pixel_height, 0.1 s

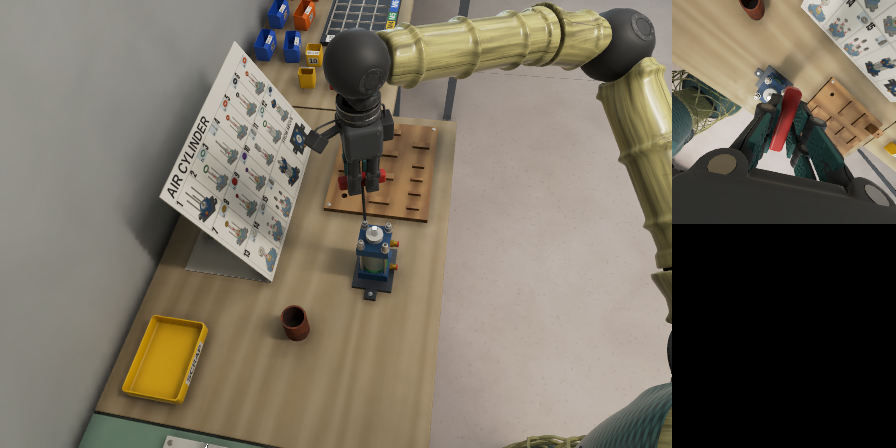R -1 655 537, 0 100 0, -18 0 98, 17. Base. Camera 921, -5 83 56, 100 7 0

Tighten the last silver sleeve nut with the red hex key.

R360179261500500500483 B500500500
